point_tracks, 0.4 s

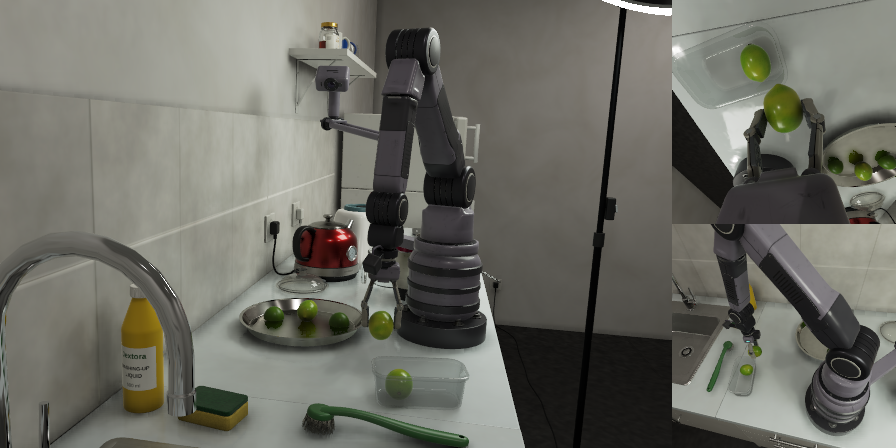R 81 170 1036, -4 99 16, -100 -5 6, 44. Camera 457, 3 -99 -16
0: (383.8, 252.2, 1.017)
1: (398.2, 319.0, 1.034)
2: (362.5, 316.9, 1.037)

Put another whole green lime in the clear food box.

0: (436.5, 264.9, 0.971)
1: (448.3, 334.2, 0.989)
2: (416.6, 332.8, 0.991)
